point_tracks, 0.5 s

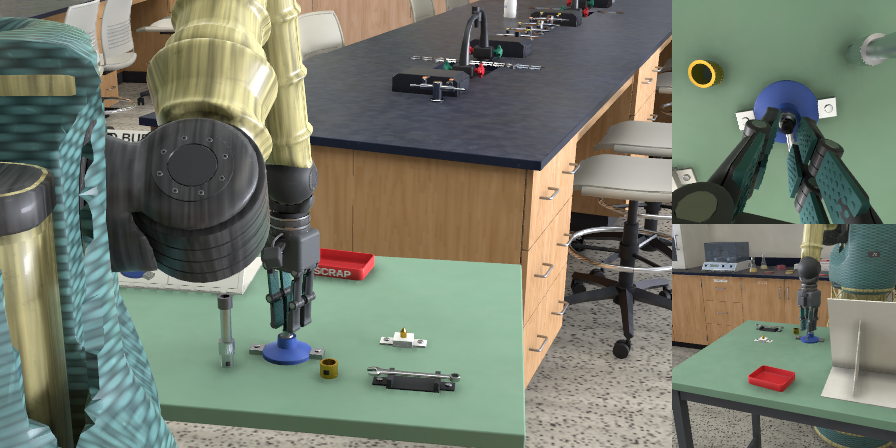R -72 146 1594, 0 95 32, -82 -19 55, 20. Camera 1575, 0 -95 -32
0: (289.0, 243.7, 1.555)
1: (299.9, 317.4, 1.583)
2: (280.2, 311.4, 1.604)

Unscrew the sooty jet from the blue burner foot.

0: (291.1, 244.4, 1.551)
1: (297.8, 319.6, 1.574)
2: (286.2, 310.9, 1.606)
